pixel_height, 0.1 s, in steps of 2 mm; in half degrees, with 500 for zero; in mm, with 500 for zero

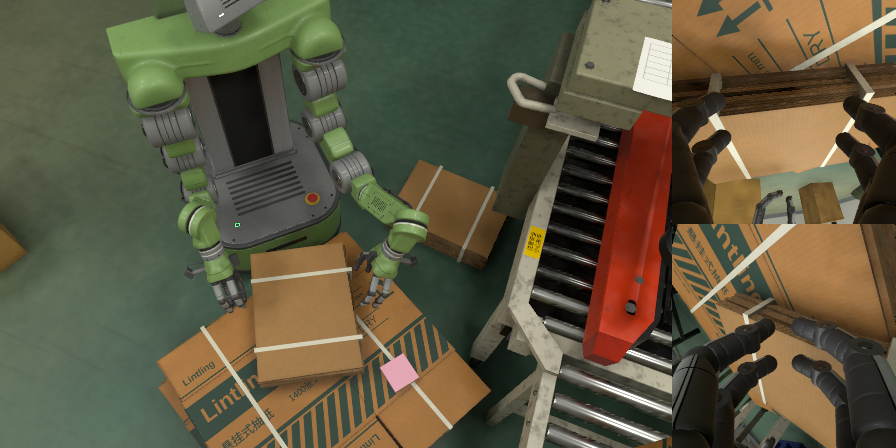R -288 1296 525, 29 78 -55, -10 60 80, 13, tips 18 -14 147, 18 14 147, -18 14 147, -18 -14 147. L 58 1299 575, -40 89 -21, 12 -17 -98, 97, tips 18 57 147, 18 -57 147, -18 -57 147, -18 57 146. Camera 1671, -2 86 51, 100 2 0

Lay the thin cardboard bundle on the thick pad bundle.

R236303183501500500501t500499500i500500500m500500500r500500500 L365285182500500500499t500500500i500500500m500500500r500500500
